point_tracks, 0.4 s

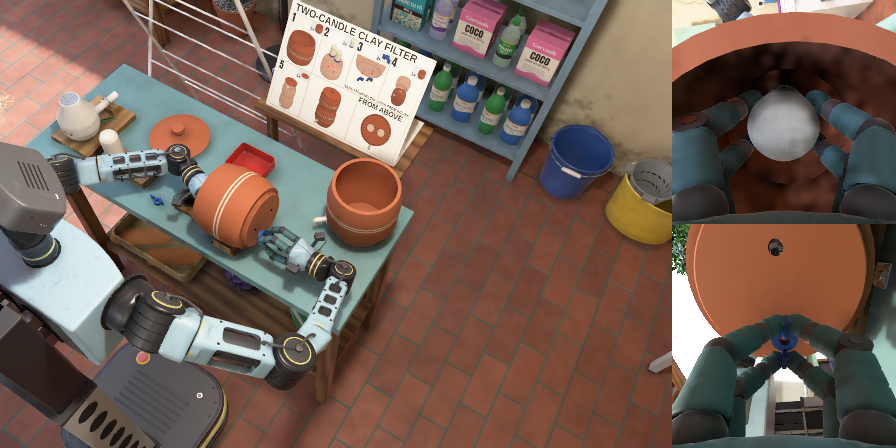R -178 33 1461, -86 -46 23, -10 59 80, 0, tips 18 -5 130, 19 9 130, -19 7 130, -19 -7 130. L -288 -26 1492, 66 68 -33, 2 43 90, 33, tips 19 24 130, 19 -25 130, -19 -25 130, -19 25 130. Base. Camera 2194, 6 -53 -85
0: (305.3, 258.0, 1.433)
1: (265.7, 233.6, 1.453)
2: (265.7, 238.1, 1.469)
3: (0.018, -0.005, 0.130)
4: (0.019, 0.009, 0.130)
5: (-0.019, 0.007, 0.130)
6: (-0.019, -0.007, 0.130)
10: (198.7, 182.9, 1.532)
11: (227.0, 217.3, 1.516)
12: (223.1, 208.4, 1.468)
13: (0.019, 0.024, 0.130)
14: (0.019, -0.025, 0.130)
15: (-0.019, -0.025, 0.130)
16: (-0.019, 0.025, 0.130)
base: (0.000, 0.000, 0.000)

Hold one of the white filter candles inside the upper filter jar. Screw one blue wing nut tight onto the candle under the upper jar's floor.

0: (303.4, 256.9, 1.435)
1: (263.9, 232.5, 1.454)
2: (263.9, 237.0, 1.470)
3: (0.018, 0.020, 0.114)
4: (0.019, -0.032, 0.096)
5: (-0.019, -0.033, 0.093)
6: (-0.019, 0.032, 0.096)
10: (203.2, 185.4, 1.527)
11: (231.4, 218.5, 1.504)
12: (228.7, 212.2, 1.470)
13: (0.018, 0.003, 0.123)
14: (0.020, 0.011, 0.112)
15: (-0.018, 0.012, 0.112)
16: (-0.018, -0.011, 0.113)
